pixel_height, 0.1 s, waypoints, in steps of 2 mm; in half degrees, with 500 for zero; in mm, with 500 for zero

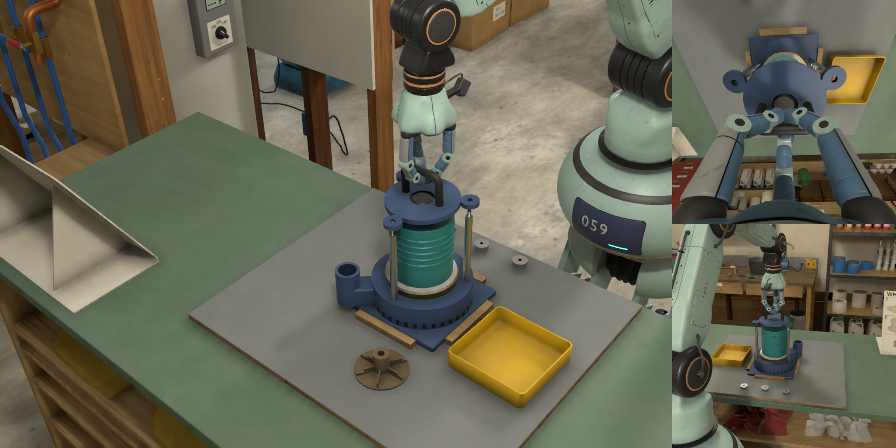R 95 675 1058, 0 100 0, 26 0 -97, 0, tips 0 -7 146, 4 3 146, -7 5 146. Camera 1802, -4 58 81, 100 6 0

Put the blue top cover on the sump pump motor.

R422175562500502500509t500515492i481489486m519489487
